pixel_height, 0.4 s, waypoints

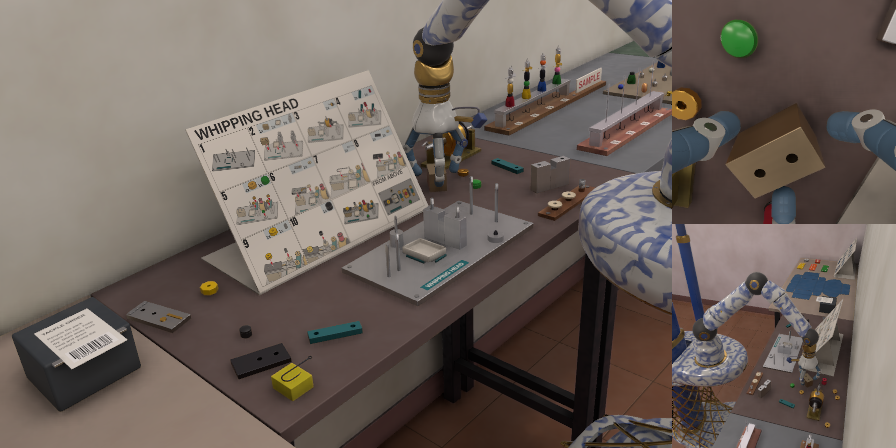R 150 546 1287, 0 100 0, -87 0 -49, 65, tips 0 -41 146, 35 20 146, -35 20 147. Base. Camera 581, -4 45 89, 100 9 0

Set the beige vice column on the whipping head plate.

R436170035500500500491t500505500i496498500m504498500 B500500500
